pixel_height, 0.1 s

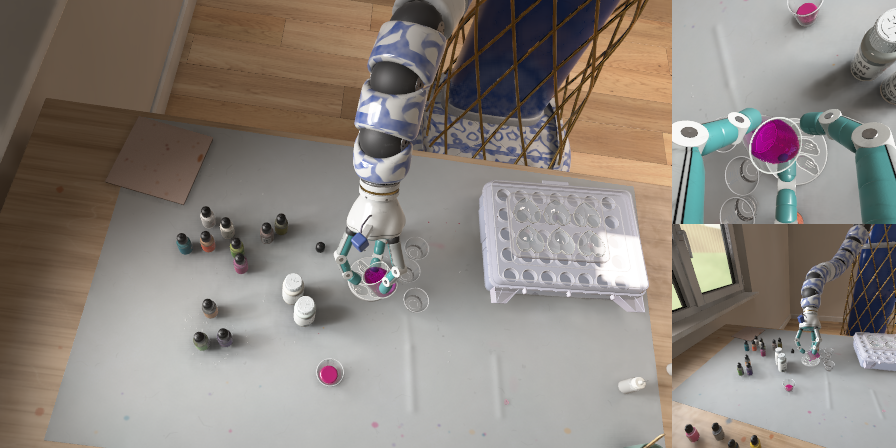R 134 878 304, 2 81 -59, -62 48 63, 41, tips 0 -31 147, 21 12 145, -25 18 146. Camera 944, 8 91 41, 100 -9 0

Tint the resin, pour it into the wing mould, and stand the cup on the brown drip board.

R371276065509500512485t500506499i499499500m505493498
